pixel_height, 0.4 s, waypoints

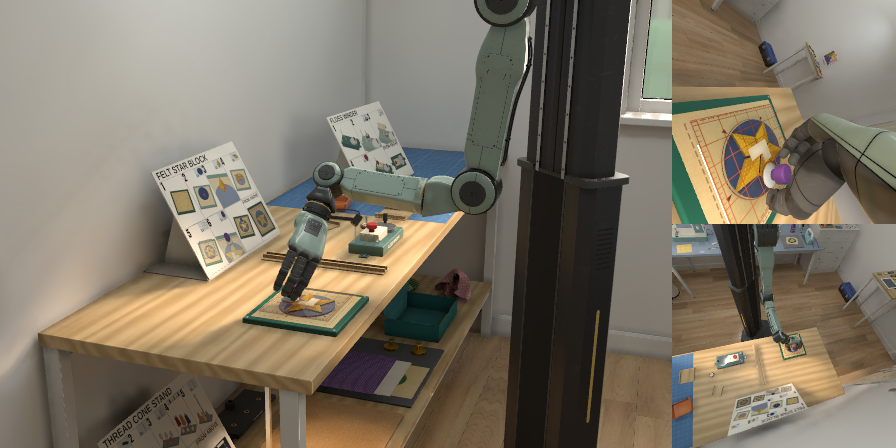R -96 690 1812, -42 91 1, -2 0 -100, 51, tips 19 21 148, 27 92 150, 5 92 150, -16 91 146. Base. Camera 746, 0 29 96, 100 0 0

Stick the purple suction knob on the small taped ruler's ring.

R292284059500500500502t500499500i500500500m500501500r500502500 B500500500
